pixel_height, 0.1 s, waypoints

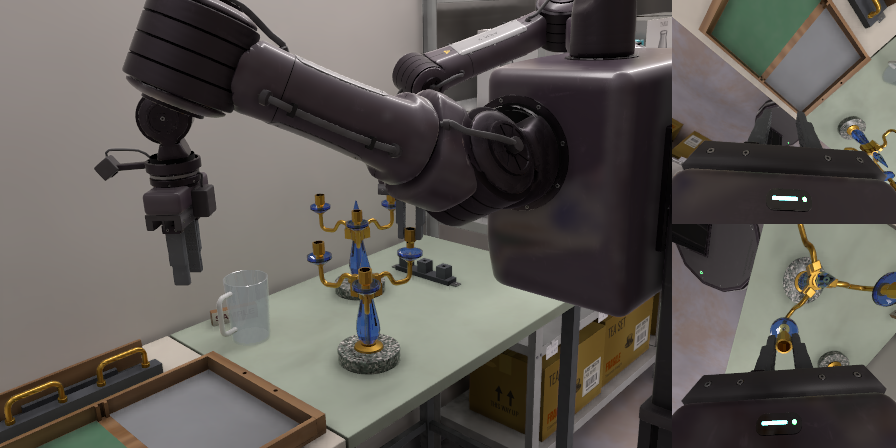R 115 408 1206, -3 100 -2, -95 -2 33, 22. L -216 327 858, 1 100 0, 16 0 99, 35. Base. Camera 638, -2 30 95, 100 6 0

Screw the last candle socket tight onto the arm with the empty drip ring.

R410233226500500500495 L187269311500500500500 B500499500
